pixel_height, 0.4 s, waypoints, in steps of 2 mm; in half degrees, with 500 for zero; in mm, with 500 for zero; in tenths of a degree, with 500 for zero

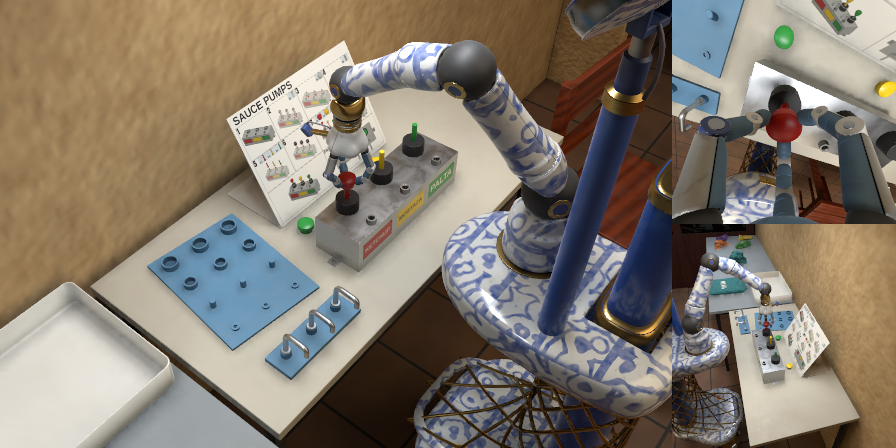R 10 1156 1256, -1 100 0, 72 1 69, 34, tips 0 -25 145, 22 12 144, -22 13 144. Base. Camera 2153, -1 72 69, 100 1 0

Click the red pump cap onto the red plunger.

R346172506500500499485t500519492i476486488m525485488 B500500500
